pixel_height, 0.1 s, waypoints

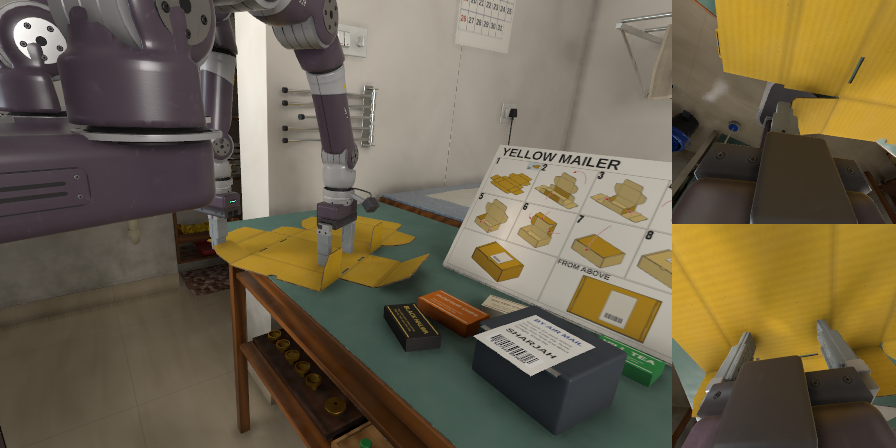R 12 313 780, 0 100 0, 50 0 86, 89. L -259 305 800, -1 100 0, 87 1 -49, 0. Base. Camera 328, 1 30 95, 100 -4 0

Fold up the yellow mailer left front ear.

R334257004500503501501 L228231056501502499500 B500500500
